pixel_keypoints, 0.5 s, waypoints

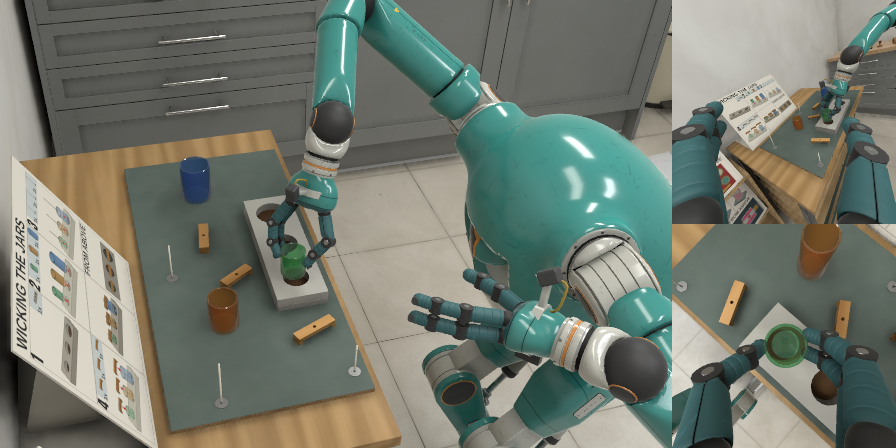R -69 52 1435, -27 93 24, -87 -34 35, 37, tips 0 -26 145, 12 28 147, -12 27 147. L 142 86 1051, -83 -33 46, 54 -22 81, 126, tips 0 75 145, 12 -74 147, -12 -74 147. Camera 1040, 4 -77 -64

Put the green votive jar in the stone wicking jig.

R481452502473556504452544501t500510497i500492498m500492498 L700657500635579500585628500
